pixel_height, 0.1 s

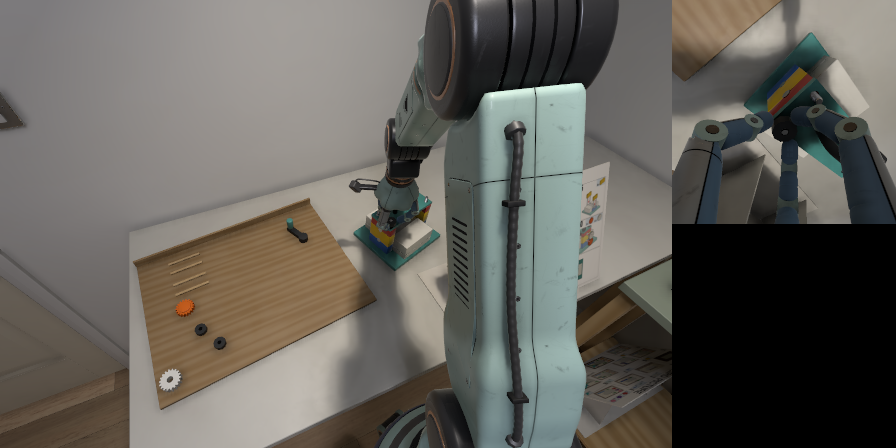R 133 587 541, 2 99 13, 58 -11 81, 27, tips 0 -21 146, 20 5 146, -16 17 146. Base. Head -39 48. Camera 721, 0 74 67, 100 0 0

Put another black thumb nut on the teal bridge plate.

R389216150500498500501t500500500i500505500m498496500 B500500500 E501500
